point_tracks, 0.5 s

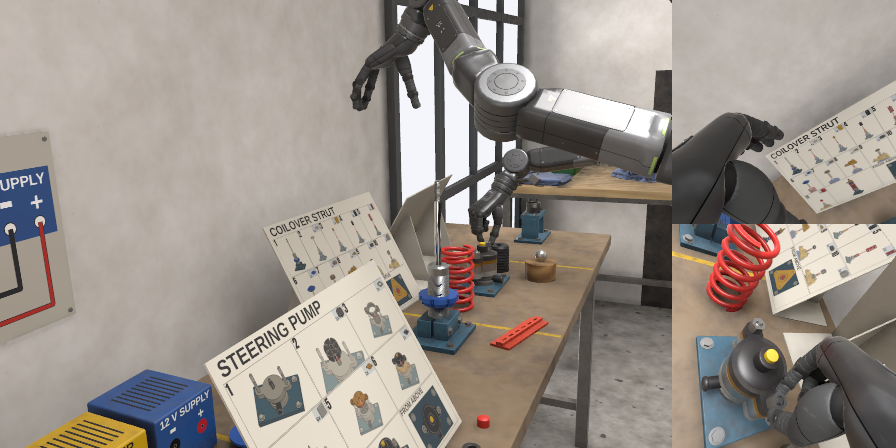R 405 46 1707, 6 97 24, -93 14 -34, 3, tips 15 34 124, 16 60 126, 7 43 69, -10 40 61, -21 40 55. L 107 -245 1295, 5 97 23, 88 7 -47, 96, tips 15 12 123, 21 -106 124, 4 -106 125, -13 -107 122, -28 -104 102. Base. Camera 567, -5 -97 -23
0: (485.8, 196.3, 1.679)
1: (489.7, 239.5, 1.711)
2: (482.4, 240.8, 1.703)
3: (0.015, 0.034, 0.124)
4: (0.016, 0.060, 0.126)
5: (0.007, 0.043, 0.069)
6: (-0.010, 0.040, 0.061)
7: (-0.021, 0.040, 0.055)
10: (385.8, 41.1, 1.268)
11: (414.3, 101.7, 1.268)
12: (361.9, 103.0, 1.323)
13: (0.015, 0.012, 0.123)
14: (0.021, -0.106, 0.124)
15: (0.004, -0.106, 0.125)
16: (-0.013, -0.107, 0.122)
17: (-0.028, -0.104, 0.102)
base: (0.000, 0.000, 0.000)

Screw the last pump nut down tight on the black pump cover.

0: (486.0, 196.6, 1.679)
1: (490.0, 240.7, 1.702)
2: (482.4, 240.4, 1.710)
3: (0.017, 0.049, 0.119)
4: (0.019, 0.044, 0.120)
5: (0.007, 0.044, 0.065)
6: (-0.010, 0.041, 0.056)
7: (-0.021, 0.041, 0.052)
10: (385.4, 41.4, 1.268)
11: (414.0, 101.9, 1.268)
12: (361.6, 103.2, 1.322)
base: (0.000, 0.000, -0.001)
